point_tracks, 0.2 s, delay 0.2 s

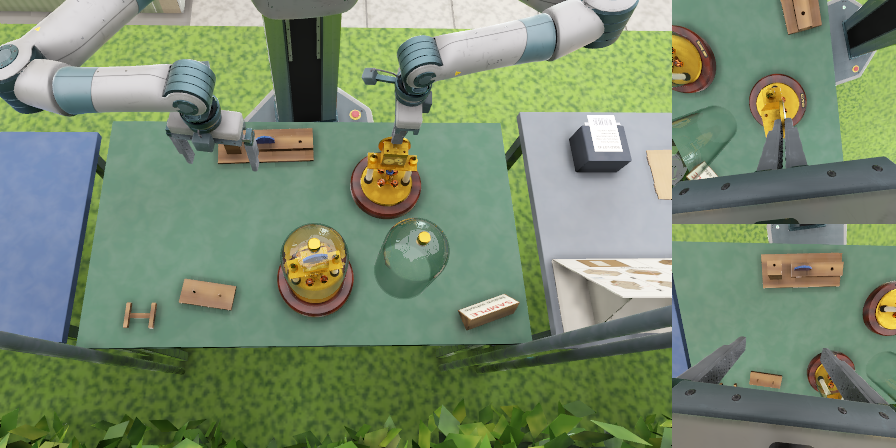R -240 -135 1019, -2 33 95, 99 12 -2, 128. L 140 -199 1093, -3 34 94, 5 -94 34, 5. Base. Camera 1189, 3 -34 -94
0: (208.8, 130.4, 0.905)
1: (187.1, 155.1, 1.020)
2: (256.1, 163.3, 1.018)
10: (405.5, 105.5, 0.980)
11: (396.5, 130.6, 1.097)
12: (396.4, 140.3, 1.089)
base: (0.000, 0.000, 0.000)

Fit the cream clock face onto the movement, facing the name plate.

0: (208.8, 130.4, 0.906)
1: (187.2, 155.1, 1.020)
2: (256.2, 163.3, 1.018)
10: (405.8, 105.6, 0.981)
11: (396.8, 127.8, 1.101)
12: (396.6, 143.3, 1.087)
